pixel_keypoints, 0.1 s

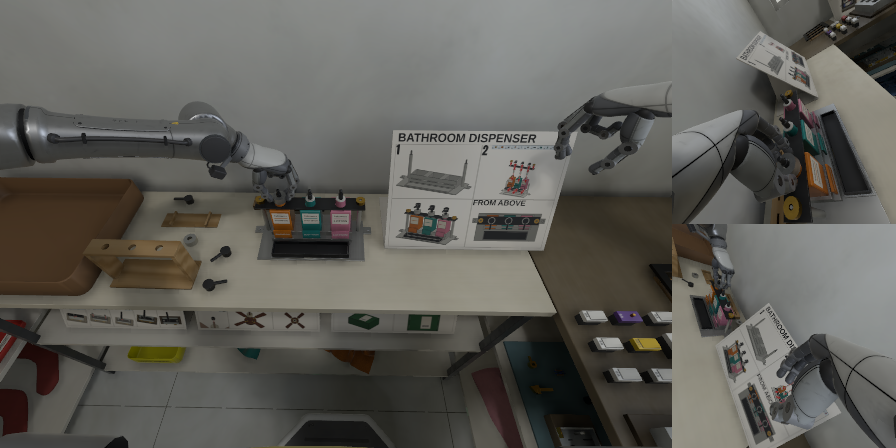R 424 -114 509, 0 63 77, -55 -64 53, 36, tips 14 24 134, 26 77 136, 7 77 135, -11 43 71. L -141 -71 723, 0 63 78, -94 26 -20, 25, tips 15 -29 134, 26 -71 136, 6 -70 135, -11 -46 60. Base. Head 1 51. Camera 651, 0 -63 -78

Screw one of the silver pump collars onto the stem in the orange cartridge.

R796299498760415496725387501t500501500i500500500m501499500r500500500 L434397500436458502448454498t499493498i499506498m500503499r500500500 B500500500
